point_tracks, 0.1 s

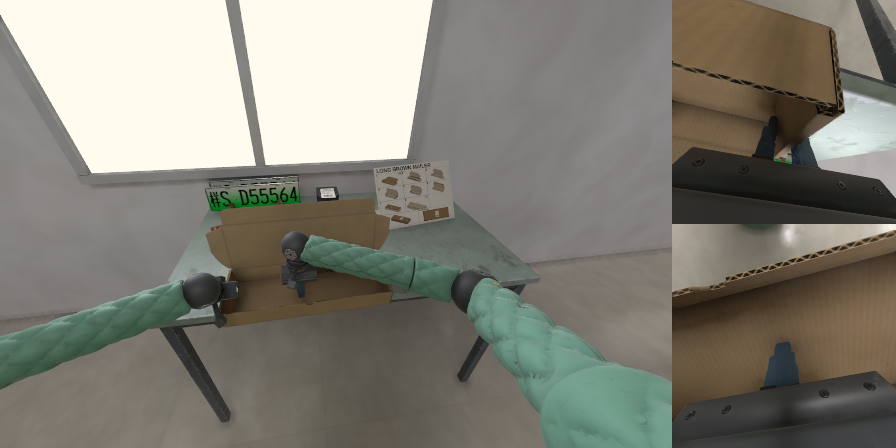R -119 239 841, 0 83 55, -99 9 -14, 0. L -355 230 808, -8 30 95, -99 11 -12, 19. Base. Camera 1537, 0 -84 -55
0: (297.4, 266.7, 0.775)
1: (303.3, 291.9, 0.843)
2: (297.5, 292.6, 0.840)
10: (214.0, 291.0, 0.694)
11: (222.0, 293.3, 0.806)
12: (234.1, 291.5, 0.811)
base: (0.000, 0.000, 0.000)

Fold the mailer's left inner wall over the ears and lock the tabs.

0: (297.4, 269.1, 0.780)
1: (303.3, 294.0, 0.847)
2: (297.5, 294.8, 0.845)
10: (213.3, 290.9, 0.697)
11: (221.3, 293.7, 0.807)
12: (231.3, 292.5, 0.812)
